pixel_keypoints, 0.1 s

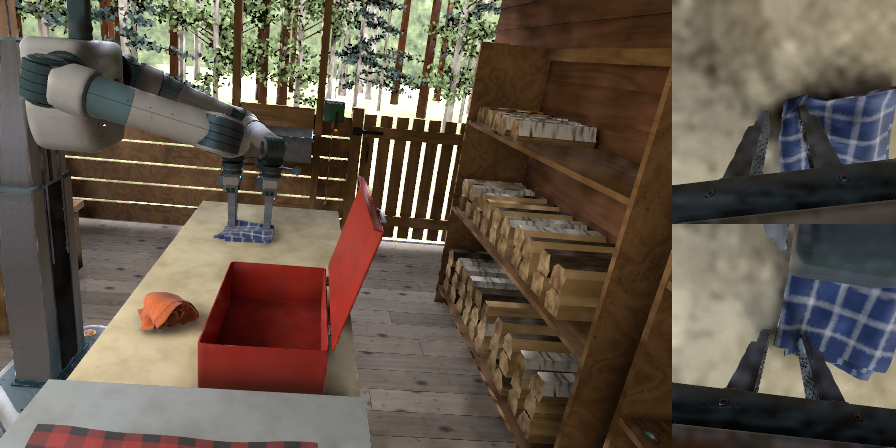R -347 -12 1652, -8 94 33, 8 34 -94, 38. L -232 -2 1660, -12 94 33, 9 34 -94, 37. Base. Camera 1386, 9 -94 -33

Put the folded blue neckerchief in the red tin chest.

R397444497397492492396498502 L434449497431503502431496492 B500500500
